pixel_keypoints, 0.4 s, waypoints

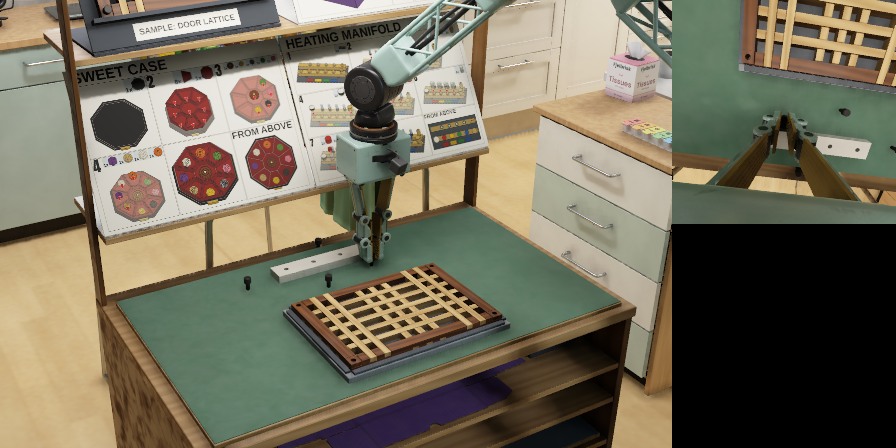R 70 47 1896, 0 89 45, -87 22 -44, 12. Base. Camera 950, 0 -89 -45

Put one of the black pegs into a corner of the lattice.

R554424481557507480548511483 B500500500
